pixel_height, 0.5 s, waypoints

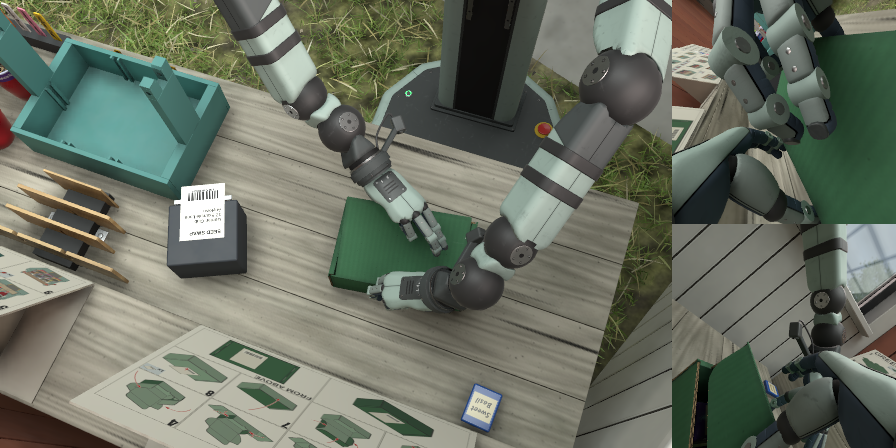R 31 988 369, 30 87 -39, 53 -49 -69, 81, tips 22 -29 94, 18 85 105, 3 86 105, -8 33 56. L 1 1047 285, 0 100 3, 99 0 -16, 70, tips 12 2 105, 19 -81 106, 6 -80 105, -8 -33 55. Base. Camera 1111, -10 93 36, 99 10 0

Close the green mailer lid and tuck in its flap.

R420233119498499500500t489503502i500500500m500500500r499501501 L403294064500501500501t502500500i503500499m500500500r500500500 B499500500
